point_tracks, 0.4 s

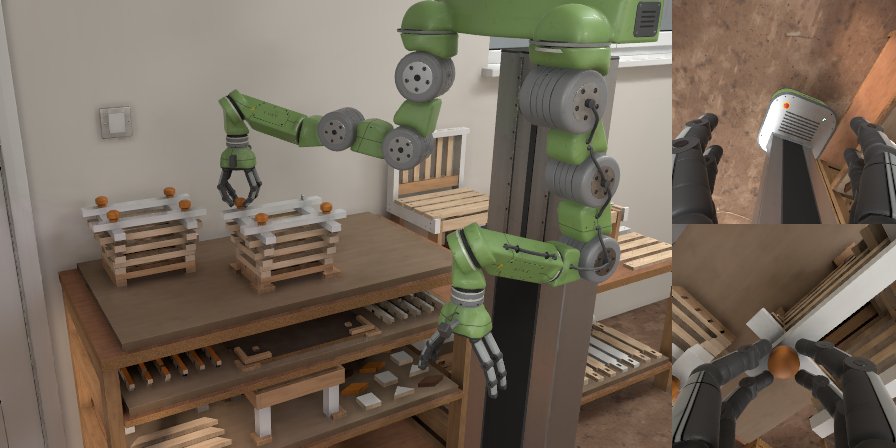R -260 -65 1840, 0 94 33, 98 6 -17, 23, tips 19 -19 146, 18 19 146, -18 19 147, -18 -19 147. L 237 281 1277, -1 95 33, -77 -21 60, 126, tips 18 74 147, 18 -74 147, -18 -74 147, -18 74 147. Base. Camera 770, 1 -95 -33
0: (237.2, 156.0, 1.801)
1: (231.9, 198.7, 1.844)
2: (246.9, 199.4, 1.837)
3: (0.019, -0.019, 0.146)
4: (0.018, 0.019, 0.146)
5: (-0.018, 0.019, 0.147)
6: (-0.018, -0.019, 0.147)
10: (464.9, 314.5, 1.237)
11: (427.5, 359.0, 1.320)
12: (496.0, 385.5, 1.233)
13: (0.018, 0.074, 0.147)
14: (0.018, -0.074, 0.147)
15: (-0.018, -0.074, 0.147)
16: (-0.018, 0.074, 0.147)
base: (0.000, 0.000, 0.000)

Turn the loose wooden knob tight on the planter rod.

0: (237.4, 155.9, 1.801)
1: (232.7, 200.4, 1.827)
2: (245.9, 197.4, 1.853)
5: (-0.018, 0.020, 0.147)
6: (-0.018, -0.020, 0.146)
10: (464.9, 314.5, 1.237)
11: (427.4, 358.9, 1.320)
12: (495.9, 385.4, 1.233)
